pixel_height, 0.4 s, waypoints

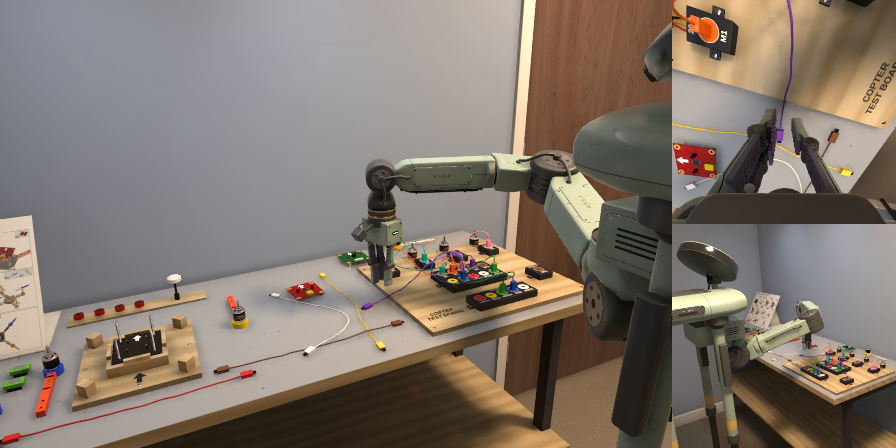R 92 468 1006, 1 100 0, 62 -1 -78, 19. Base. Camera 539, -1 31 95, 100 5 0

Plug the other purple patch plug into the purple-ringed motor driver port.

R374285050499512501500
